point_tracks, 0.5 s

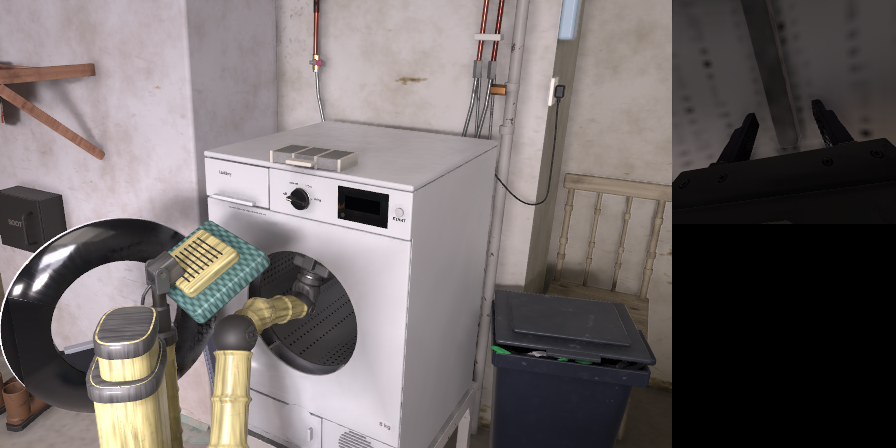R -25 13 1576, 31 -94 -16, -84 -35 41, 66. Camera 1499, 2 -94 -33
0: (312.0, 269.2, 1.595)
1: (339.3, 233.5, 1.558)
2: (312.3, 222.2, 1.593)

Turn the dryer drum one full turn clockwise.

0: (312.2, 267.7, 1.592)
1: (339.4, 231.7, 1.556)
2: (312.3, 220.7, 1.592)
